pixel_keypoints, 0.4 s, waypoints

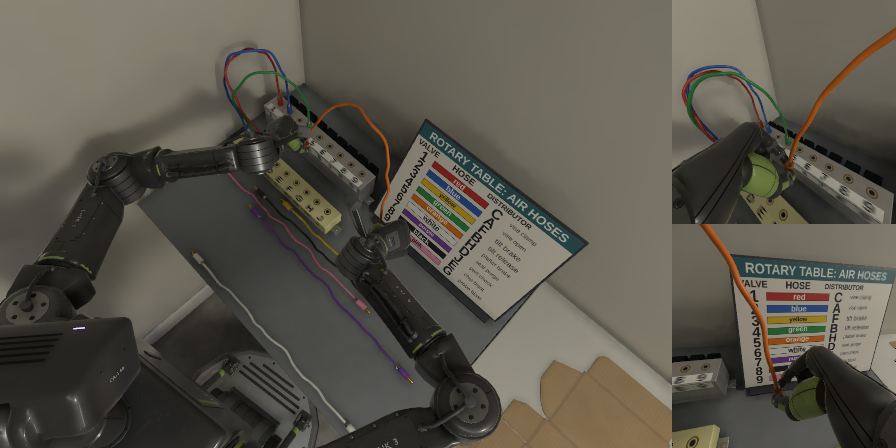R 104 11 973, -17 -7 98, 96 -24 15, 2, tips 17 35 125, 18 59 126, 7 46 62, -10 43 56, -22 42 51. L -78 -192 1027, 44 22 87, 20 92 -34, 1, tips 15 -36 124, 16 -59 126, 7 -45 63, -10 -43 56, -22 -42 51. Base. Camera 1034, 1 -42 -91

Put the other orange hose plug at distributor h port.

R544492489528488492535487491t502520493i501482493m500499499r500500499l500500500 L425359497459382497457374494t502484494i503518493m500500500r500500500l501501501 B500500500
